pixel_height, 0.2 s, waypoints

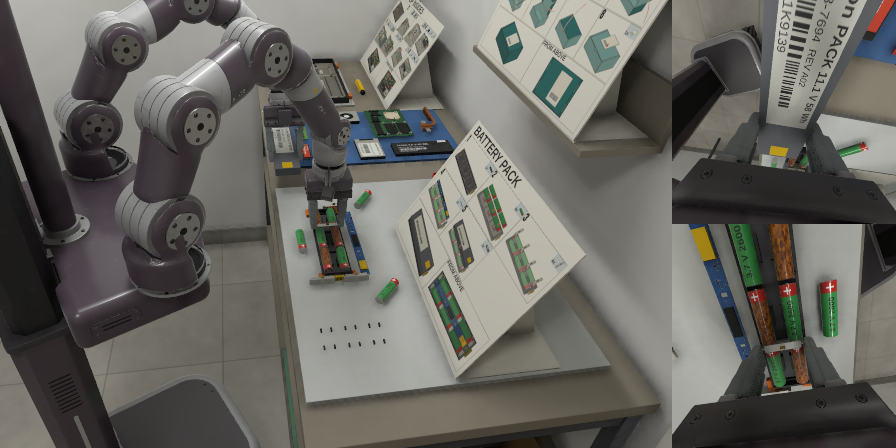R 7 737 970, -1 100 0, -99 -1 -17, 51. L -98 694 1170, 6 94 -34, 99 0 17, 59. Base. Camera 781, 2 61 79, 100 -4 0

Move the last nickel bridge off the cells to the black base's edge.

R324210062501500500496 L285155087500500500490 B500500500
